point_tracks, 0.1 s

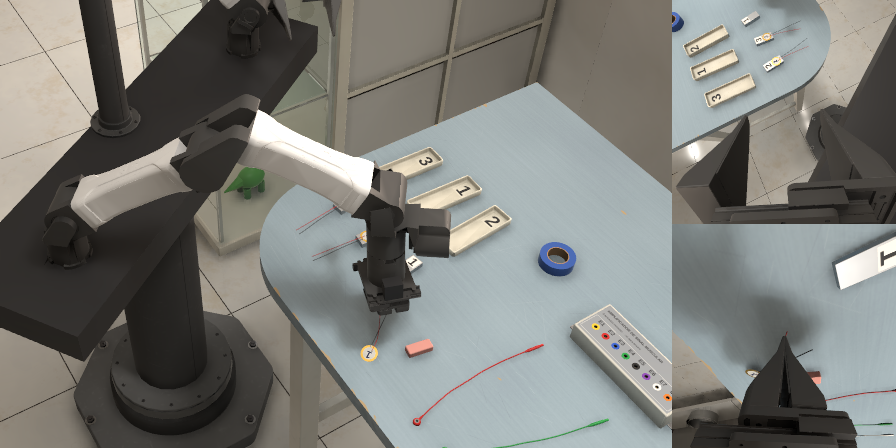R 70 118 1523, 4 76 65, 98 -16 13, 0. L -43 -340 1676, 12 99 7, -98 13 -15, 75. Camera 1225, 4 -68 -73
0: (378.1, 240.3, 1.445)
1: (372.6, 297.4, 1.521)
2: (384.8, 295.3, 1.524)
10: (302.4, -37.7, 1.667)
11: (284.1, 33.6, 1.669)
12: (337.0, 28.2, 1.683)

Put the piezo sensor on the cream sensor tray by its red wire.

10: (302.4, -37.7, 1.667)
11: (284.1, 33.6, 1.669)
12: (337.0, 28.3, 1.683)
